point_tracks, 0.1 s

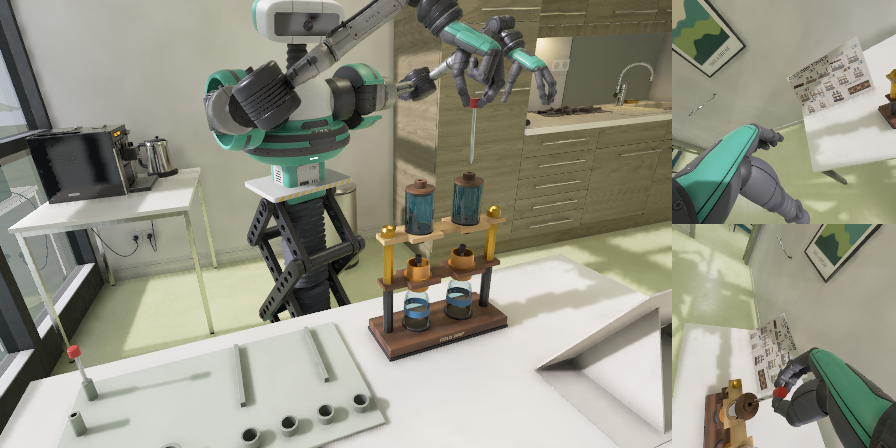R 259 -232 697, 5 92 39, 93 10 -36, 10, tips 16 33 124, 24 58 125, 7 58 125, -10 43 56, -22 42 51. L 525 -347 1043, 5 92 38, -61 -28 74, 96, tips 15 12 123, 21 -106 124, 4 -106 125, -13 -107 122, -28 -104 102. Base. Camera 1309, -5 -92 -38
0: (480.4, 26.5, 0.651)
1: (465.7, 99.0, 0.703)
2: (482.5, 98.7, 0.692)
3: (0.016, 0.033, 0.124)
4: (0.024, 0.058, 0.125)
5: (0.007, 0.058, 0.125)
6: (-0.010, 0.043, 0.056)
7: (-0.022, 0.042, 0.051)
10: (529.8, 51.1, 0.997)
11: (503.8, 97.8, 1.086)
12: (544.8, 99.0, 0.999)
13: (0.015, 0.012, 0.123)
14: (0.021, -0.106, 0.124)
15: (0.004, -0.106, 0.125)
16: (-0.013, -0.107, 0.122)
17: (-0.028, -0.104, 0.102)
base: (0.000, 0.000, 0.000)

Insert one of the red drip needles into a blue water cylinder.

0: (481.3, 26.7, 0.651)
1: (468.4, 99.1, 0.701)
2: (479.7, 99.0, 0.694)
3: (0.017, 0.047, 0.120)
4: (0.023, 0.051, 0.122)
5: (0.006, 0.051, 0.122)
7: (-0.021, 0.042, 0.051)
10: (529.8, 51.1, 0.996)
11: (503.7, 97.8, 1.086)
12: (544.7, 98.9, 0.999)
